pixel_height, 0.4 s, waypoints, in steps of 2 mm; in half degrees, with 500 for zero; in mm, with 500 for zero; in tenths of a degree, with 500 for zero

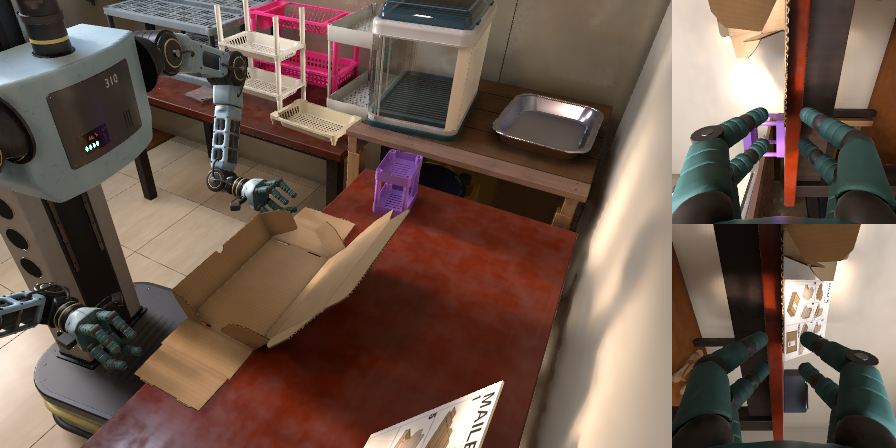R -373 739 566, 87 0 -50, 0 -100 0, 30, tips 19 -23 131, 19 23 130, -19 23 131, -19 -23 131. L -109 738 1033, 87 0 -50, 0 100 0, 30, tips 19 23 132, 19 -23 131, -19 -23 131, -19 23 131. Base. Camera 1352, 1 61 79, 100 -2 0

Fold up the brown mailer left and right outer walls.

R145363306500500500501i500500500m500500500r500500500 L301210307500500500499i500500500m500500500r500501500 B500500500
